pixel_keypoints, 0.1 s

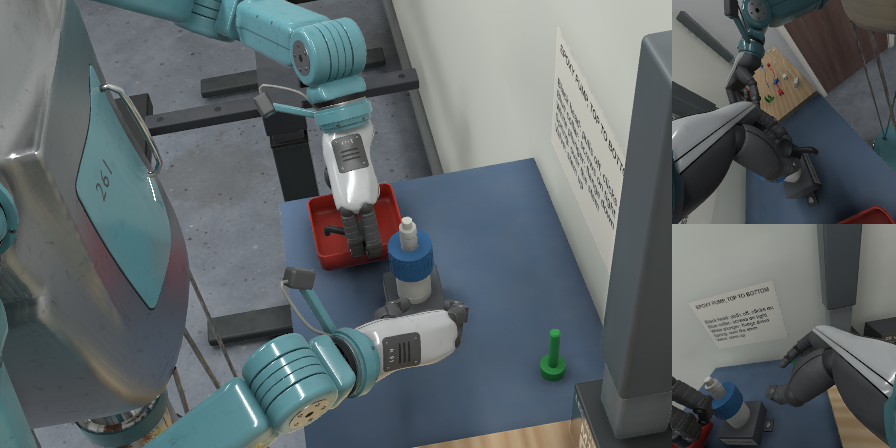R 98 89 986, 19 -21 96, 98 2 -19, 20, tips 15 22 125, 16 71 125, 6 44 74. L 26 14 1099, 13 68 72, -23 -68 69, 24, tips 15 -27 124, 21 -66 125, 4 -66 125. Camera 955, -13 -68 -72

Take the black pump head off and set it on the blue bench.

R577677500569621500610623500t500500500i500500500m500500501 L503439526514531519516557529t500491498i499505499m500505498
